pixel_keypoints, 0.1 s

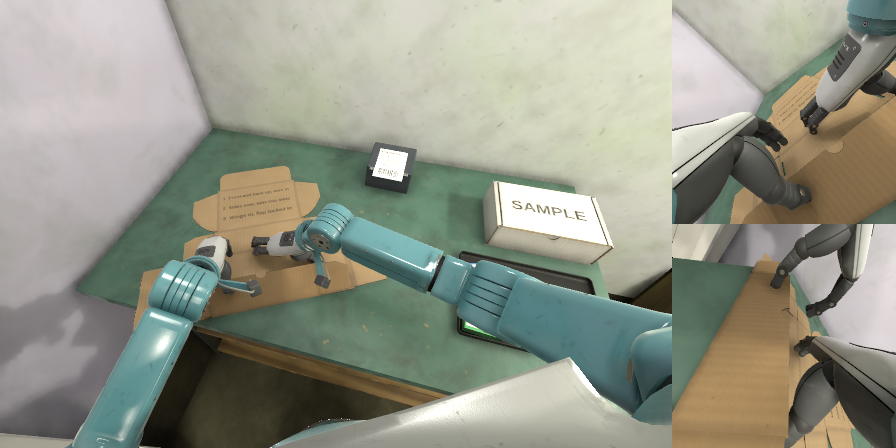R -106 85 719, 4 43 90, -97 -19 13, 96, tips 15 -37 106, 20 130 107, 4 130 108. L -225 98 634, -3 50 86, 27 84 -48, 68, tips 17 -6 124, 21 -89 126, 4 -90 125. Base. Head -15 52. Camera 615, 0 -62 -79

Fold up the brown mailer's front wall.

R446530512480564510433550510t501505504i506495504m500499501 L373531506393592512390545500t497493500m500499500 B500500500
